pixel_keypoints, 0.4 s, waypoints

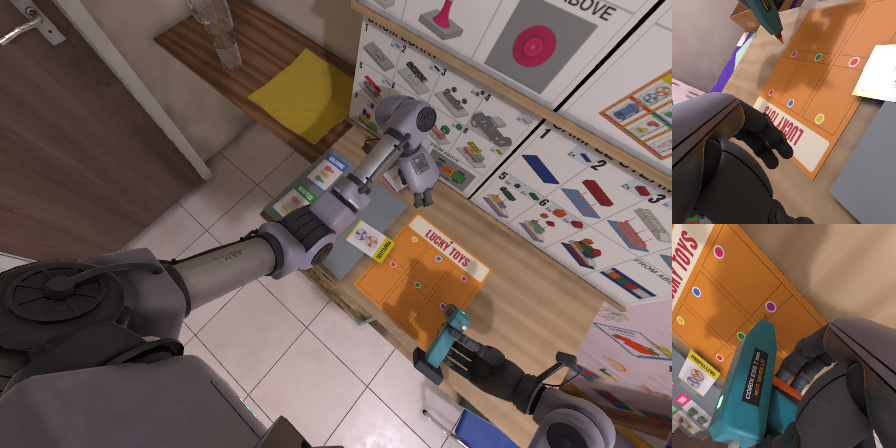R 235 224 582, -80 -54 25, 10 29 95, 45, tips 15 18 124, 23 77 125, 5 77 125, -13 71 122, -33 72 109. L 200 -85 743, 19 25 95, -47 -83 32, 54, tips 15 -13 124, 24 -81 125, 5 -81 125, -11 -40 66, -27 -38 60. Base. Camera 744, 0 -36 -93

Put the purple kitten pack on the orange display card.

R667718507616662511608659500t501501500i500498500m500499500r500500500l500501500 L553395572554400554571428558t500500500i500500500m500500500r500500501l500500500 B500500500
